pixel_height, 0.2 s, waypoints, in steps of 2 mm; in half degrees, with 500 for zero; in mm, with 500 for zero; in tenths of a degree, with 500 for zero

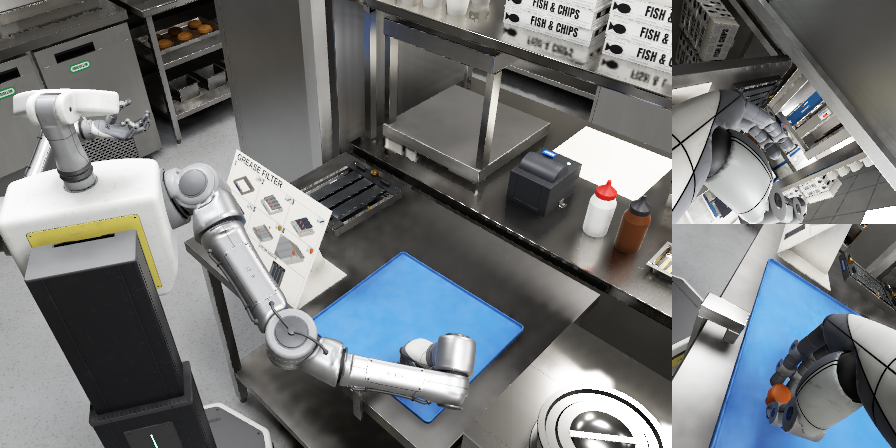R 128 1194 832, 0 100 0, -49 1 87, 14, tips 16 35 133, 25 67 135, 6 66 135, -11 43 65. L -657 903 1640, 77 -62 11, -61 -78 -13, 50, tips 13 -17 134, 26 -84 135, 7 -84 135, -11 -44 71. Base. Camera 2113, -3 65 76, 100 5 0

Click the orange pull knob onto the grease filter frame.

R412360477500500500486t501517494i498490497m500492496r500501497 L136108605t500500500i500499500m500499500r500500500 B500500500
